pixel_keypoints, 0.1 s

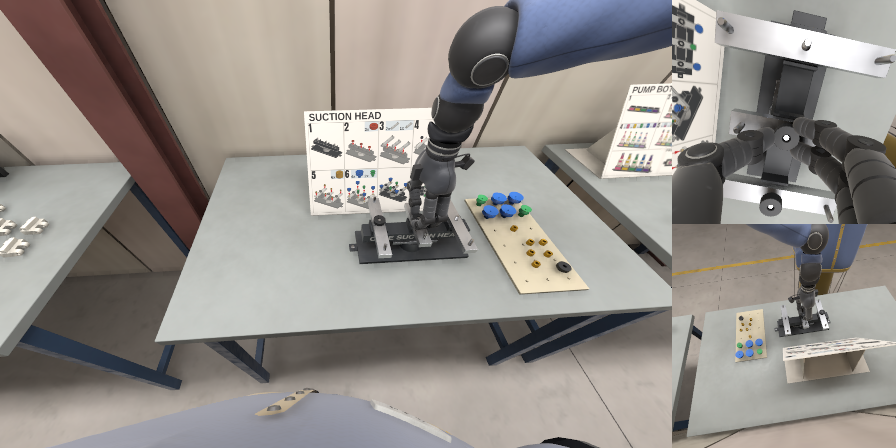R 208 -23 616, 1 66 76, 20 74 -64, 17, tips 0 -21 176, 15 19 177, -15 18 177. Base. Camera 576, 0 -65 -76

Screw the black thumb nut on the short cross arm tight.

R595428498581480490581490506t500525488i500482492m500481492 B500500500
